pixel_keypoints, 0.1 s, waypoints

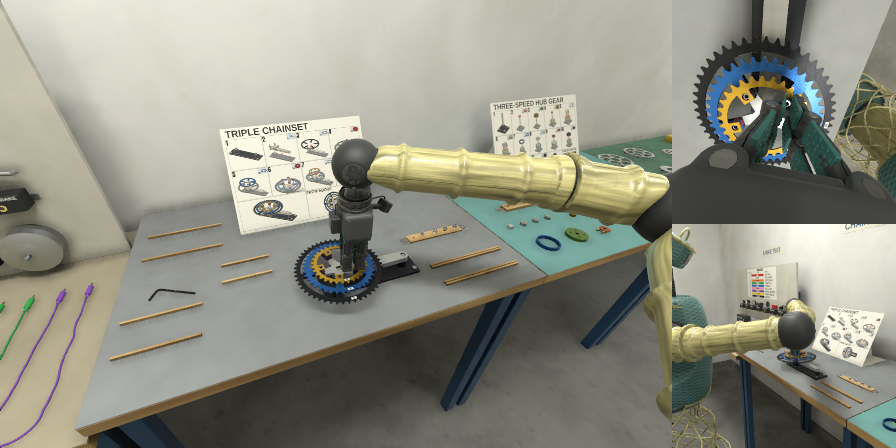R 37 82 646, 1 80 60, 18 59 -79, 8. Base. Camera 1384, 0 -81 -59

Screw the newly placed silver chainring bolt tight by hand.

R517486511517547504515556514 B500500500
